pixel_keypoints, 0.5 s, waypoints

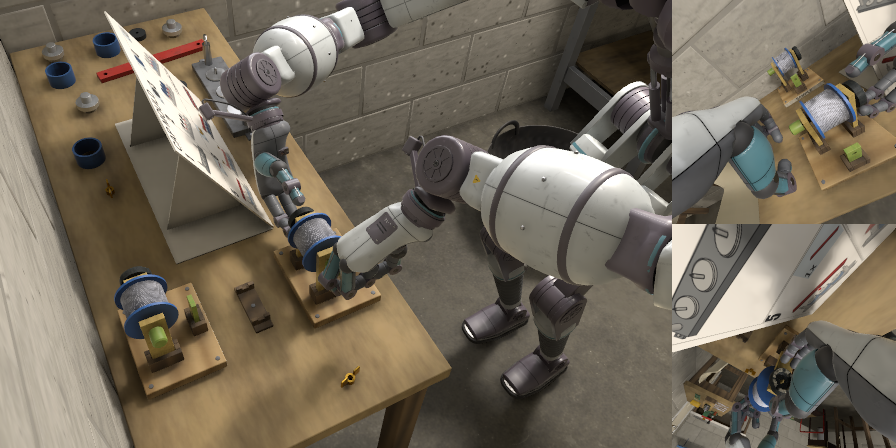R -67 -17 1080, 48 69 -55, -3 64 77, 65, tips 21 15 153, 30 100 155, 6 101 154. L 42 95 998, -3 64 77, 88 -34 33, 19, tips 24 -30 134, 25 -86 135, 9 -54 93. Base. Camera 933, 3 -64 -76

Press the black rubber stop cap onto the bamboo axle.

R421380520448419524450466519t500500500i500501499m500500500 L566524416569591425544608423t500500500i500500500m500500500 B500500500
